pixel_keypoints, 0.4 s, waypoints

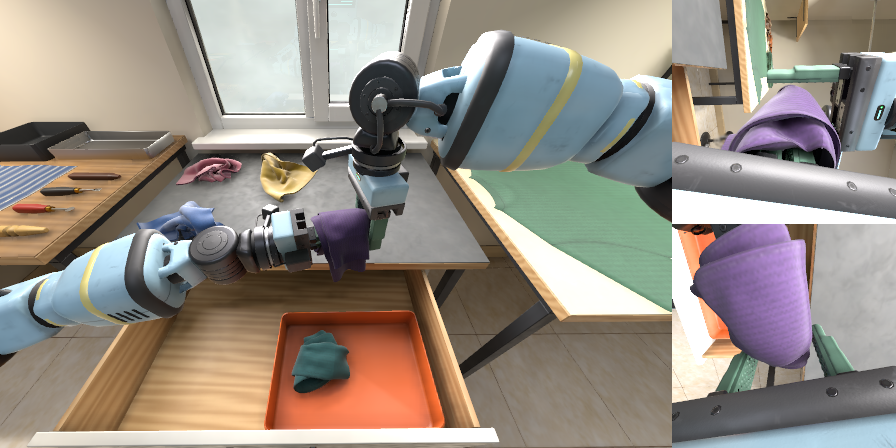R 55 8 388, 0 73 68, -23 -67 71, 58. L 26 12 378, 97 -18 15, 3 -55 -84, 6. Base. Head 0 43. Camera 610, 0 -73 -68

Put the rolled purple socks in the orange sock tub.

R539412500537527508524486493 L443529500515502494514516505 B500500500
